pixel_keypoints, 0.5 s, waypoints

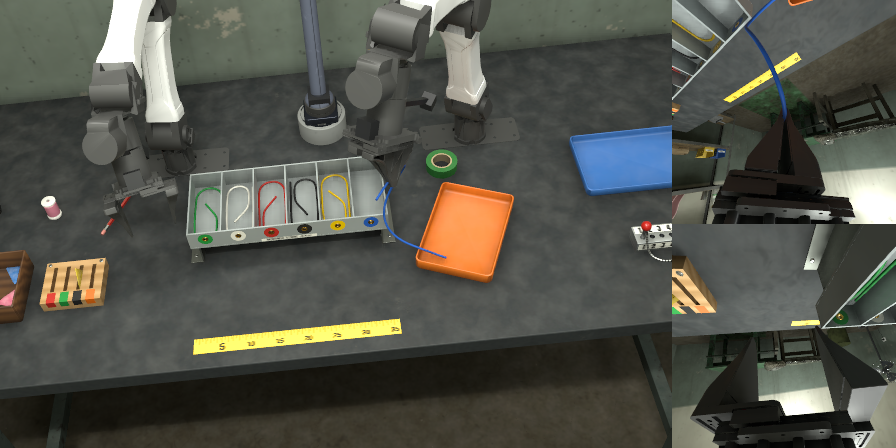R -325 0 1485, 26 93 28, 94 -31 15, 75. L 92 -71 1342, -11 91 40, 72 35 -60, 1. Camera 1225, -8 -64 -76

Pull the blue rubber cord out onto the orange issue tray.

R295403500 L619329527618436528609432526
